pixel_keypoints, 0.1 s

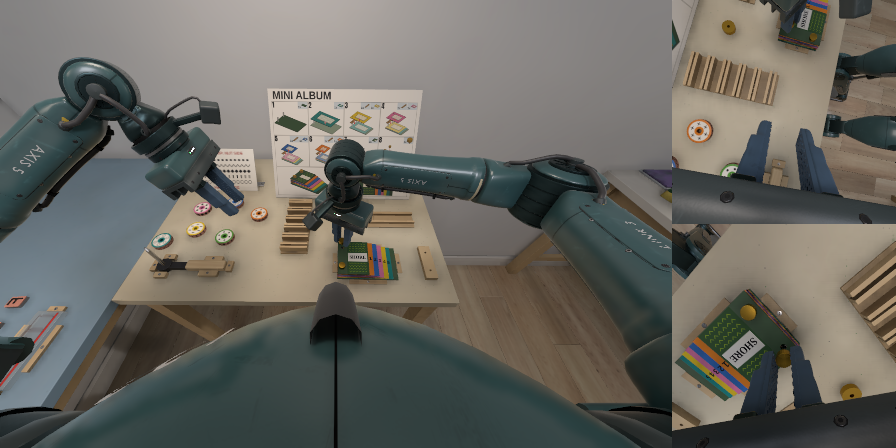R 15 35 530, 0 65 76, -87 -38 32, 15. L -191 -40 415, 43 58 69, 0 76 -65, 26. Base. Head 0 50. Camera 1294, 0 -64 -76

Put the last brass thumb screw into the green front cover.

R507467503511525505501518501 E501500
